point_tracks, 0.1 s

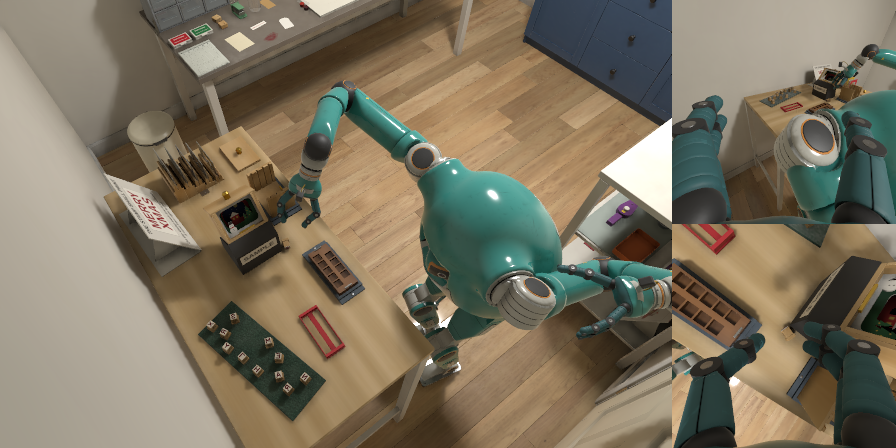R -117 -12 1332, -30 80 52, -95 -32 -5, 42, tips 0 -30 146, 12 29 146, -12 29 147. L 508 161 993, -99 8 9, -2 -83 56, 126, tips 0 75 145, 12 -74 147, -12 -74 147. Base. Camera 1245, -3 -55 -84
0: (305.3, 183.1, 1.269)
1: (304.5, 222.1, 1.333)
2: (283.8, 215.2, 1.330)
3: (0.000, -0.030, 0.146)
4: (0.012, 0.029, 0.146)
5: (-0.012, 0.029, 0.147)
10: (633.1, 294.8, 0.982)
11: (563.7, 268.4, 1.034)
12: (584.7, 331.6, 0.951)
13: (0.000, 0.075, 0.145)
14: (0.012, -0.074, 0.147)
15: (-0.012, -0.074, 0.147)
base: (0.000, 0.000, 0.000)

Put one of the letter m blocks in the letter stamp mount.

0: (305.4, 185.9, 1.305)
1: (297.8, 224.1, 1.362)
2: (280.5, 212.6, 1.368)
5: (-0.012, 0.029, 0.146)
10: (633.2, 294.8, 0.981)
11: (563.8, 268.4, 1.033)
12: (584.8, 331.6, 0.951)
